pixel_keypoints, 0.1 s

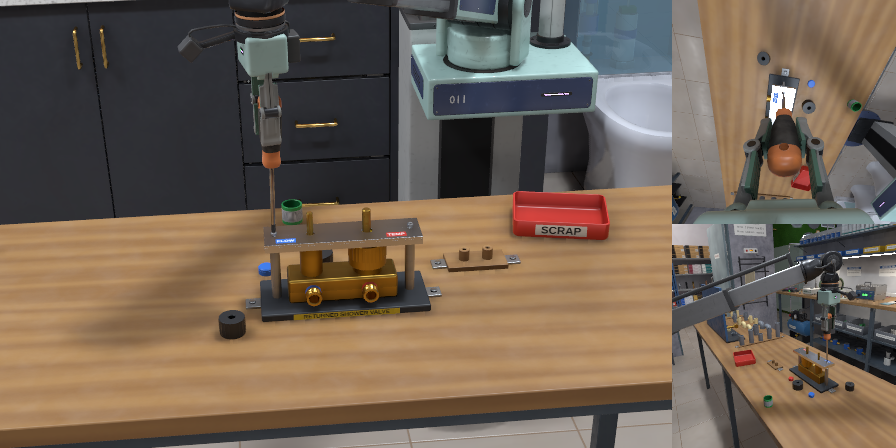R -92 -127 1394, 3 89 46, -28 -43 86, 30. Base. Camera 798, -2 -89 -46

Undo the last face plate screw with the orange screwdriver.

R425223499434361502426345496 B500500500
